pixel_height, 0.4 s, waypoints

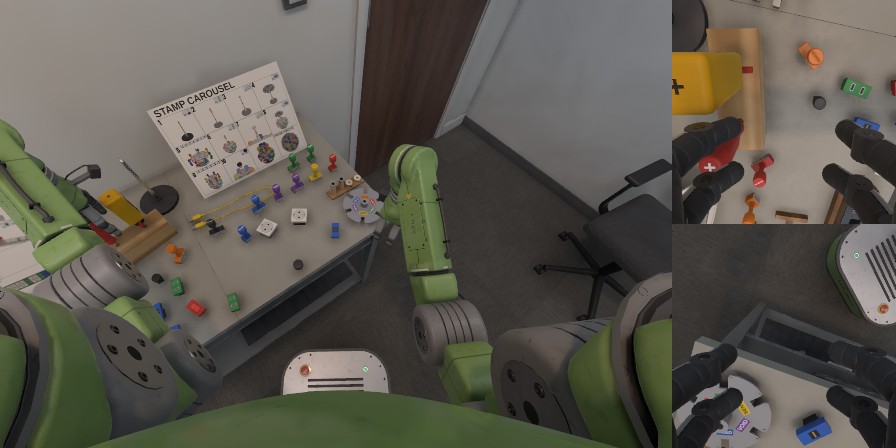R 151 678 371, 0 100 0, -52 0 -85, 64, tips 18 -40 147, 18 40 146, -18 40 146, -18 -40 146. L -552 573 321, 0 100 -1, 71 -1 -71, 66, tips 18 44 147, 18 -38 147, -18 -38 147, -18 38 147. Base. Camera 804, 0 87 49, 100 0 0

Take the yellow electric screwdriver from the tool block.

R390226125500500500499t500499500i500500500m500500500r500500500 L099189252501495500505t500499500i500495500m500494500r500506500 B500500500
